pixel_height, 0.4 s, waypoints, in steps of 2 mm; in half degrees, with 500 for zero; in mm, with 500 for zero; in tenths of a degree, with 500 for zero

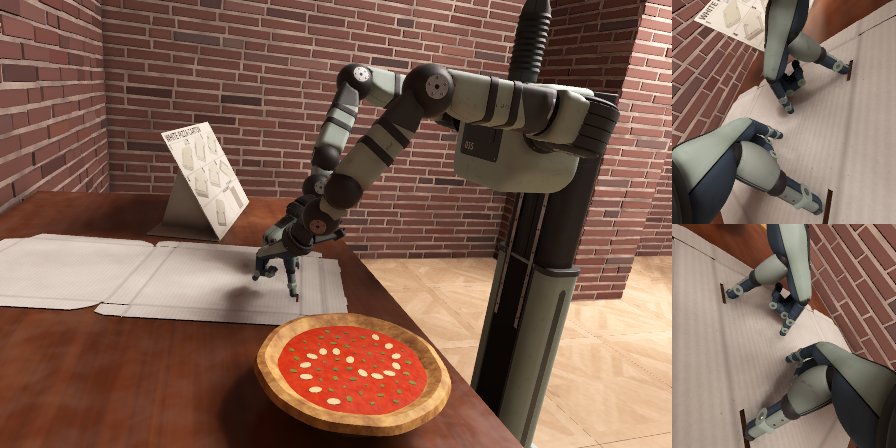R -93 395 944, -3 100 -2, -77 -4 -63, 62, tips 13 -12 103, 13 89 104, 5 36 62, -9 33 56. L -89 391 840, -5 100 2, 86 5 -51, 60, tips 13 11 103, 13 -88 104, 5 -37 63, -9 -34 56. Base. Camera 1207, 3 29 96, 99 -10 0

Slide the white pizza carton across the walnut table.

R277267404500500501485t501506502i500500500m500500500r500500500 L272286405500500500499t500500500i501499500m500499500r500499500 B500500500
